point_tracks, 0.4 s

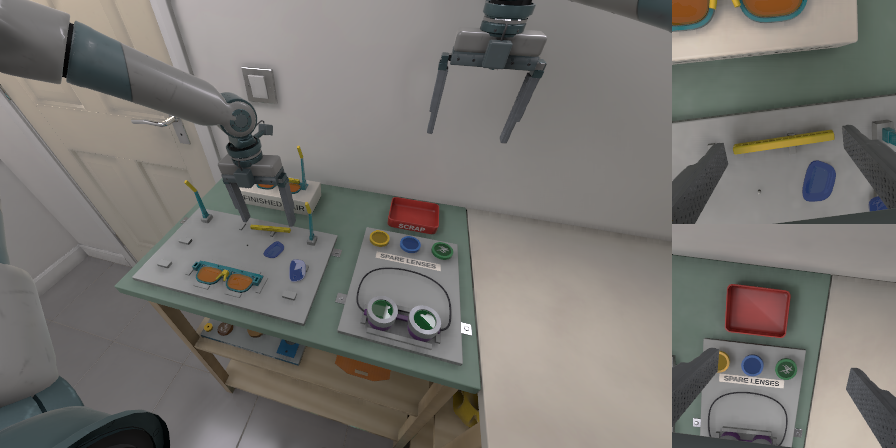R 262 -186 560, 0 72 69, 96 20 -22, 128. L -170 -15 705, 9 74 67, 97 9 -23, 115. Base. Camera 520, 0 -72 -69
0: (488.9, 62.2, 0.477)
1: (428.2, 124.8, 0.576)
2: (506.6, 134.6, 0.544)
10: (253.5, 176.4, 0.625)
11: (292.3, 219.3, 0.689)
12: (243.1, 214.9, 0.720)
base: (0.000, 0.000, 0.000)

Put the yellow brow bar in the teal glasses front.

0: (489.0, 62.2, 0.477)
1: (428.2, 124.9, 0.576)
2: (506.7, 134.6, 0.544)
10: (253.4, 176.8, 0.626)
11: (292.6, 219.1, 0.691)
12: (243.4, 215.2, 0.722)
